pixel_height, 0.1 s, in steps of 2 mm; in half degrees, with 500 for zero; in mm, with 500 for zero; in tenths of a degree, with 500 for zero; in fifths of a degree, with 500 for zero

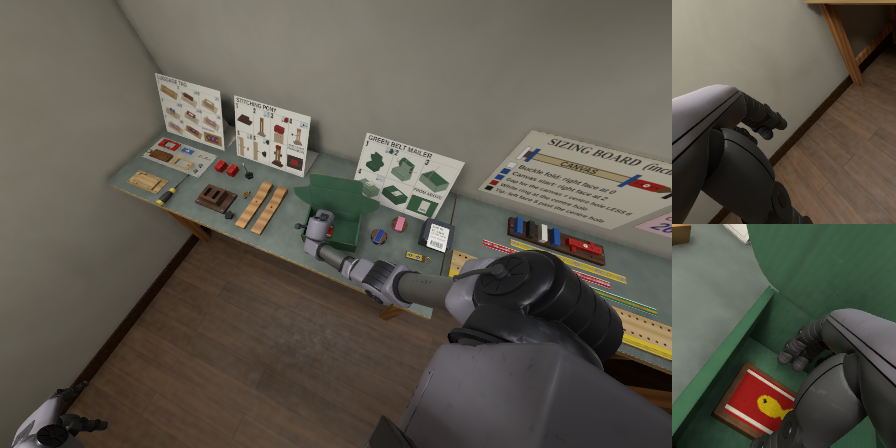R -70 897 468, -7 100 2, 22 0 98, 74, tips 15 3 124, 24 90 125, 5 94 126, -15 90 121, -36 86 110. L -602 693 -137, 0 100 0, 79 0 -61, 96, tips 15 12 123, 26 -105 124, 5 -106 125, -16 -106 122, -40 -102 103. Base. Head -52 62. Camera 1802, 0 88 47, 100 0 0

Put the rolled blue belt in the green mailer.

R319221474500500500498t500500500i500500500m500497500r499501500l499503499 B500500500
